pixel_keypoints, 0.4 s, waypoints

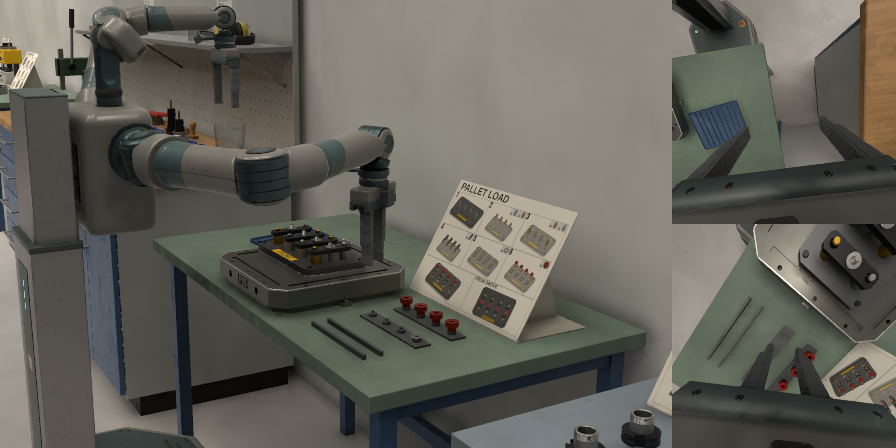R 82 75 2032, 0 97 25, 52 -21 83, 39. L -343 -383 2854, 0 97 24, -47 -21 86, 128. Base. Camera 703, 0 -97 -24

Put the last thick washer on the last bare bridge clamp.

R579538434572626434584615436 L389259500 B500500500
